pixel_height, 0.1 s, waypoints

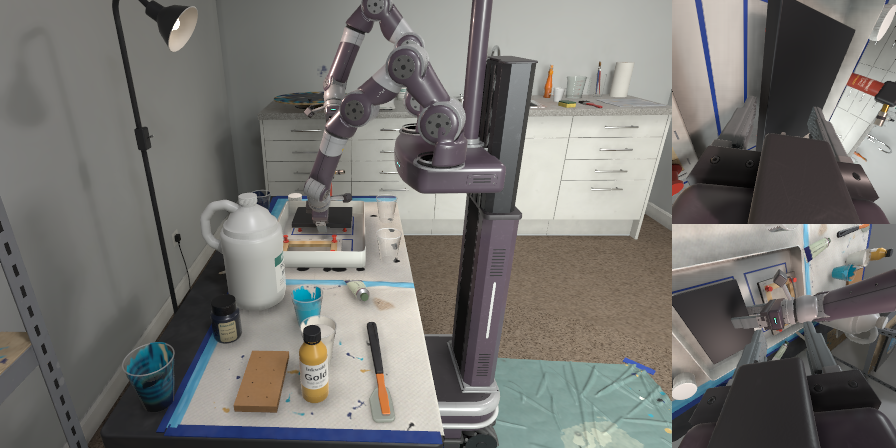R -15 355 1412, -3 80 -60, -4 -60 -80, 50. L -57 596 1390, 4 73 69, 5 -69 73, 70. Base. Camera 648, -1 41 91, 100 2 0

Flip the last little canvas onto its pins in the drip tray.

R333146294500500500500 L322216065500500500500 B500500500
